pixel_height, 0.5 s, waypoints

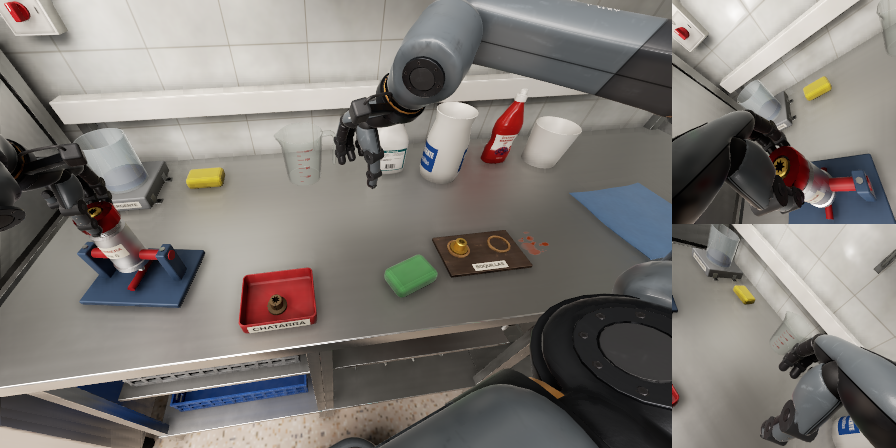R 40 279 410, 0 100 0, -48 0 88, 67, tips 17 5 124, 27 88 125, 6 88 124, -16 89 121. L -401 323 334, 0 100 -1, 41 -1 -91, 51, tips 17 -13 124, 27 -80 124, 6 -81 124, -13 -40 59. Base. Head -24 46. Camera 512, 0 72 70, 100 0 0

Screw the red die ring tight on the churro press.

R358166233500500500501t500500499i500500500r500500500 L096214188500593498485t502473494i499513498m500516496r500498498 B500500500 E501500
